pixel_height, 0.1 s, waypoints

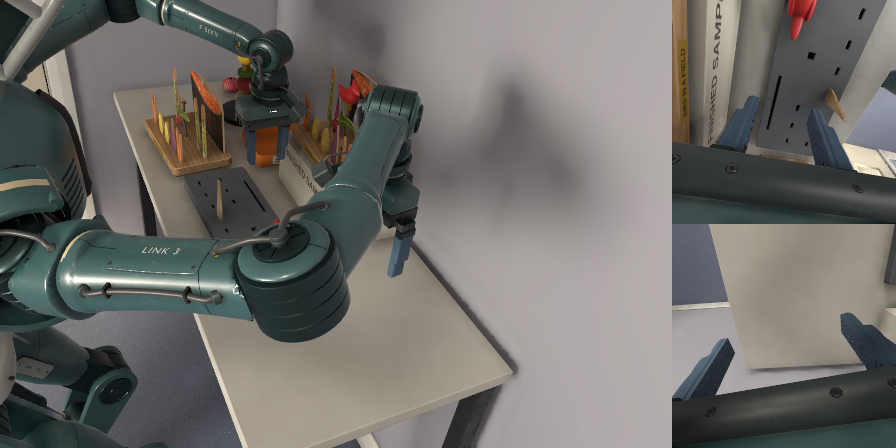R 103 543 655, 0 100 0, -56 0 83, 110. L -74 617 983, -1 100 0, -88 -1 -48, 50. Base. Camera 783, 6 62 78, 100 -10 0

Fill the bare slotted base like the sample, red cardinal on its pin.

L279184142499497499500 B500500500
